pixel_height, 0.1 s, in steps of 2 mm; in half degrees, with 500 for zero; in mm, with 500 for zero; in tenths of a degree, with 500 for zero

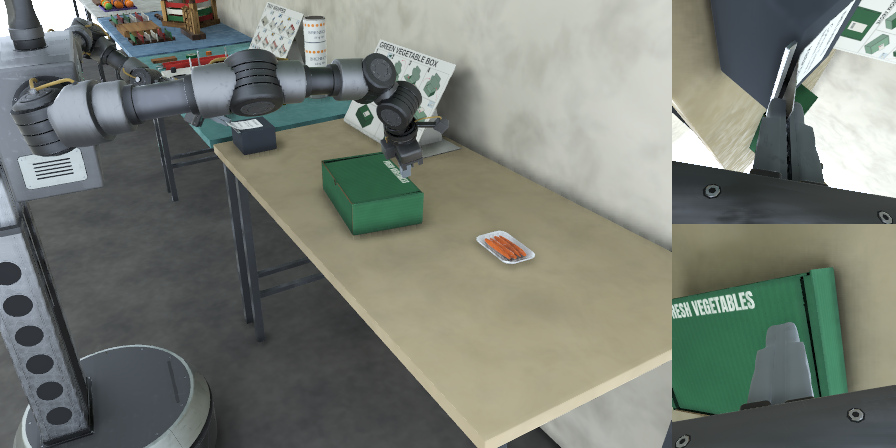R 140 554 1220, 13 89 44, 30 39 -87, 0. L -361 602 1738, 88 41 -25, 47 -85 23, 0. Base. Camera 1517, -2 49 87, 100 3 0

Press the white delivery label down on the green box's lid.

R404169483500500500500 L222113469500500500499 B500500500
